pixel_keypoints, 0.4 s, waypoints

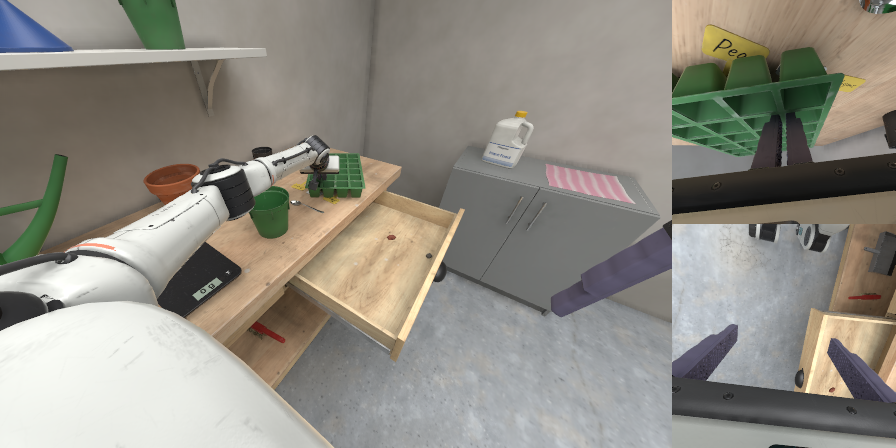R 310 124 227, -17 69 71, -80 -52 32, 128. L -54 -180 875, 1 9 100, -100 -1 1, 7. Head 35 39. Camera 623, 0 -78 -63

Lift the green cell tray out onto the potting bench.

R920596498 L483416503477432503494432502
